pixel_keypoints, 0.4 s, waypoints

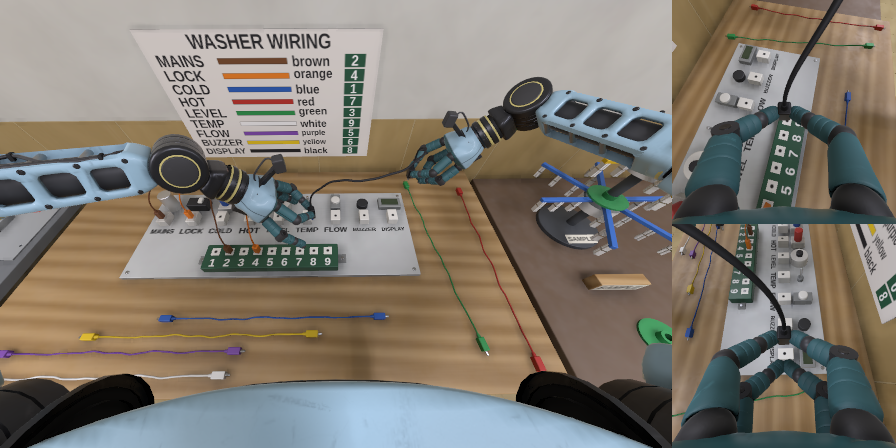R 197 -119 535, -68 43 59, 0 -81 58, 7, tips 19 -12 130, 19 12 130, -19 5 130, -19 -5 130. L -72 -19 465, 66 30 69, 24 79 -56, 8, tips 19 12 131, 19 -12 131, -19 -57 132, -19 59 131. Base. Camera 561, 0 -58 -81

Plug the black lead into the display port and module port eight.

R618409595573453587571444577t500522488i500464475m500469477r500531477 L415483606465513592464503581t500483493i500529483m500500500r500500500
